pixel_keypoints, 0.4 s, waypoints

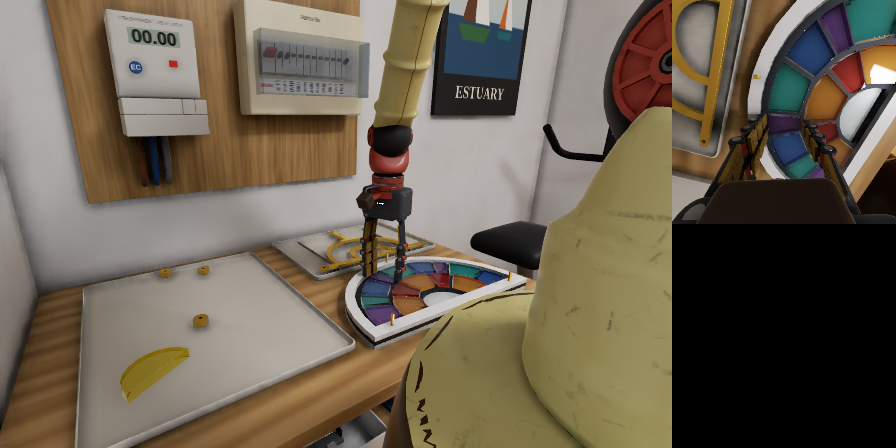R 103 97 757, 0 96 29, 81 17 -56, 55. Base. Camera 361, 0 -96 -30

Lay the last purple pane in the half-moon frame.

R549482496529555501564570491 B500500500
